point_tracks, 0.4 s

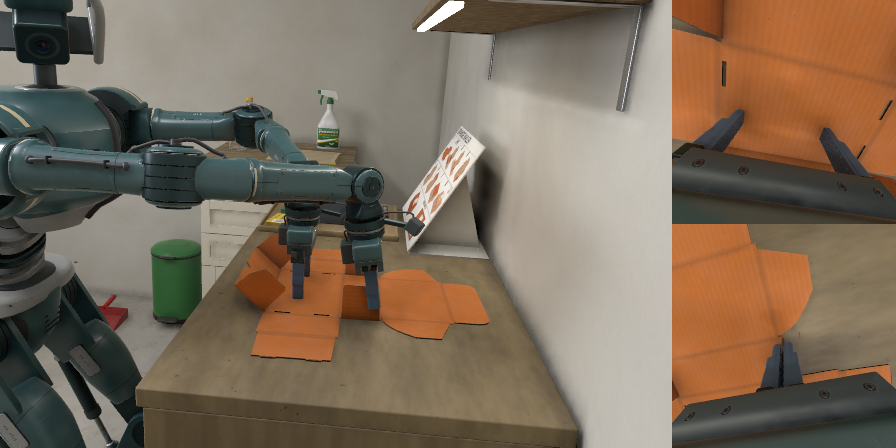R 66 134 1023, 12 95 27, -4 28 -96, 3. L -68 112 1156, -4 96 28, -6 28 -96, 106. Base. Camera 449, 5 -96 -28
0: (365.3, 234.4, 0.990)
1: (372.6, 297.1, 1.034)
2: (372.9, 302.4, 1.012)
10: (301.9, 221.5, 1.122)
11: (296.6, 292.5, 1.095)
12: (304.2, 268.8, 1.216)
base: (0.000, 0.000, 0.000)

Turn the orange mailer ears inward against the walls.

0: (362.4, 231.1, 0.988)
1: (370.5, 294.7, 1.029)
2: (370.6, 299.2, 1.010)
10: (301.0, 227.8, 1.127)
11: (294.5, 298.6, 1.101)
12: (303.3, 273.9, 1.222)
